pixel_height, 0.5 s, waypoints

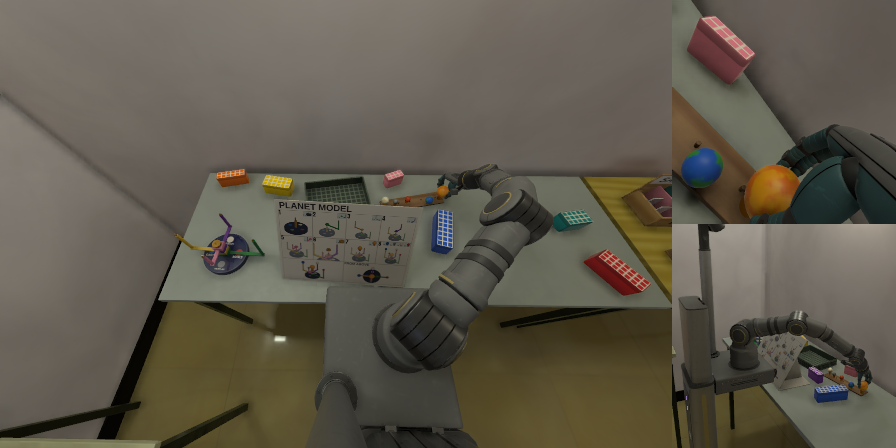R 427 698 573, -1 100 0, -19 0 98, 40, tips 13 12 104, 18 64 105, 3 65 105. Base. Camera 752, 0 86 52, 100 0 0

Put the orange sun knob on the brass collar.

R442183101500487500485t501517497i500488498m500493498 B500500500
